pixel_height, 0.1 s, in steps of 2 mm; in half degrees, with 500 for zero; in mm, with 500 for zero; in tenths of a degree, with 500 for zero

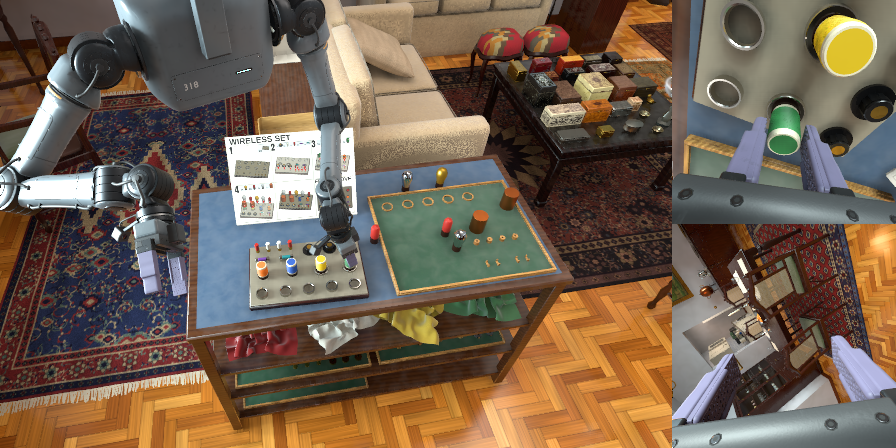R -314 735 488, 23 47 -85, 14 85 51, 94. L 46 1136 867, 23 97 9, -38 1 92, 37. Base. Camera 2030, 0 75 66, 100 0 0

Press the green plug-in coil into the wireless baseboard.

R166287648 L349256447500500500508
